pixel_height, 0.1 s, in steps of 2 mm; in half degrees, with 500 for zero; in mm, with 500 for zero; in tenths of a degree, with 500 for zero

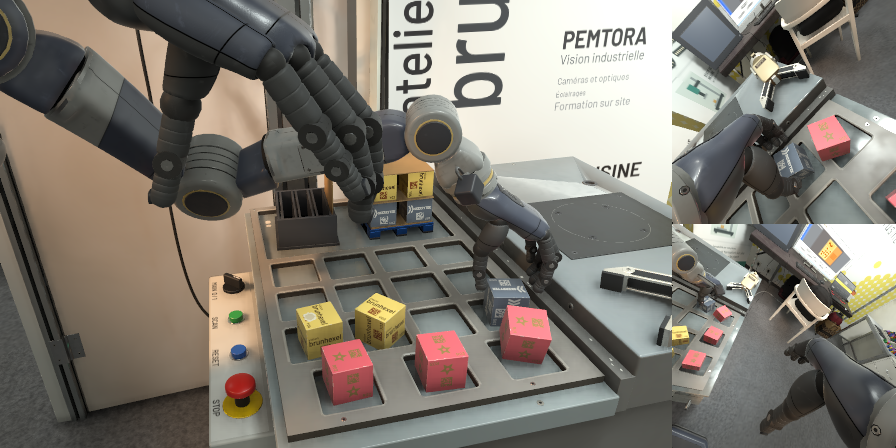R -48 117 287, 0 100 0, 100 0 -4, 96, tips 15 -12 123, 21 106 124, 4 106 125, -13 107 122, -28 104 102. L 224 383 588, 0 100 0, -100 0 4, 58, tips 15 -10 125, 21 -83 125, 4 -83 125, -13 -84 122, -28 -85 110. Base. Camera 1157, -1 44 90, 100 2 0

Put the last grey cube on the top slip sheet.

L508289380500500500493t500496500i500503500m500503500r500503500l500501500 B500500500
